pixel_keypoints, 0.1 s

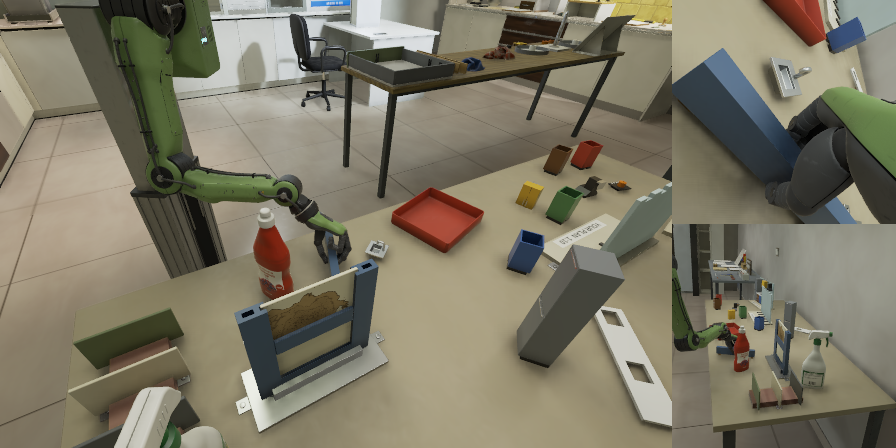R -8 93 859, 5 96 26, 99 -8 11, 17, tips 15 28 124, 23 60 126, 6 60 125, -10 43 56. Base. Camera 1517, 1 -78 -63

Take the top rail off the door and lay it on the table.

R494486500492551501500550500t500506500i500497500m500498500r500500500 B500500500
